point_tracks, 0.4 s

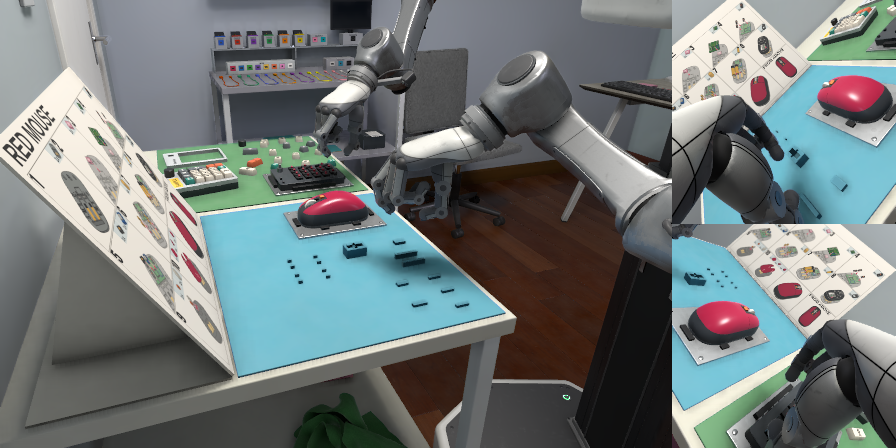R 3 -138 962, -12 94 32, -68 15 -71, 28, tips 15 20 122, 17 81 123, 6 47 80, -11 44 71. L 103 -14 707, -18 89 43, 98 16 7, 21, tips 15 -25 123, 17 -76 123, 7 -47 80, -11 -44 71. Base. Camera 363, 0 -90 -44
0: (344.0, 92.2, 0.923)
1: (344.3, 153.3, 0.979)
2: (328.0, 154.6, 0.945)
3: (0.015, 0.020, 0.122)
4: (0.017, 0.081, 0.123)
5: (0.006, 0.047, 0.080)
6: (-0.011, 0.044, 0.071)
10: (426.6, 134.8, 0.656)
11: (418.8, 215.9, 0.709)
12: (391.9, 211.3, 0.706)
13: (0.015, -0.025, 0.123)
14: (0.017, -0.076, 0.123)
15: (0.007, -0.047, 0.080)
16: (-0.011, -0.044, 0.071)
base: (0.000, 0.000, 0.000)

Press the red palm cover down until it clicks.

0: (343.9, 93.0, 0.922)
1: (344.2, 154.1, 0.977)
2: (327.9, 155.4, 0.943)
4: (0.017, 0.080, 0.123)
5: (0.007, 0.047, 0.080)
10: (426.5, 134.9, 0.655)
11: (418.8, 216.0, 0.709)
12: (391.8, 211.4, 0.706)
13: (0.015, -0.026, 0.122)
14: (0.017, -0.077, 0.124)
16: (-0.011, -0.043, 0.070)
